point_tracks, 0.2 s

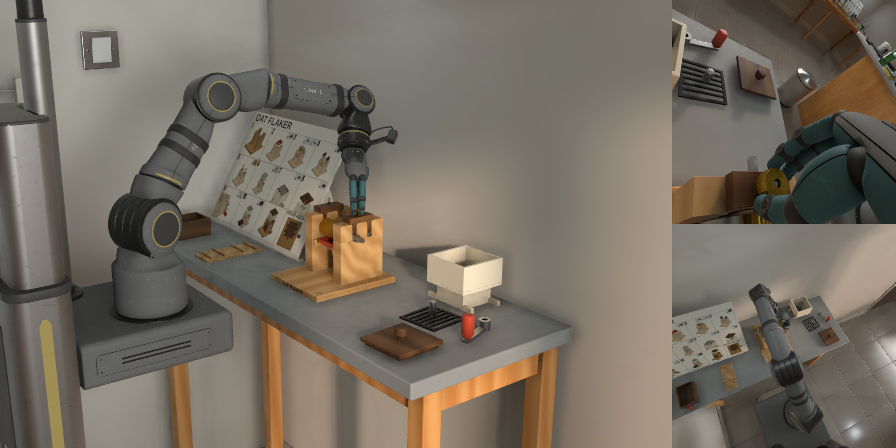R 44 -33 1710, 1 96 28, -9 28 -96, 20, tips 13 22 104, 20 55 105, 6 56 105. Base. Camera 610, -1 -96 -28
0: (357.3, 146.2, 1.677)
1: (358.1, 203.6, 1.729)
2: (356.7, 208.9, 1.690)
3: (0.013, 0.022, 0.104)
4: (0.020, 0.055, 0.105)
5: (0.006, 0.056, 0.105)
base: (0.000, 0.000, 0.000)

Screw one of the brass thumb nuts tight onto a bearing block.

0: (357.4, 146.0, 1.676)
1: (358.2, 203.2, 1.731)
2: (356.6, 209.0, 1.687)
3: (0.013, 0.019, 0.104)
4: (0.020, 0.058, 0.105)
5: (0.006, 0.058, 0.105)
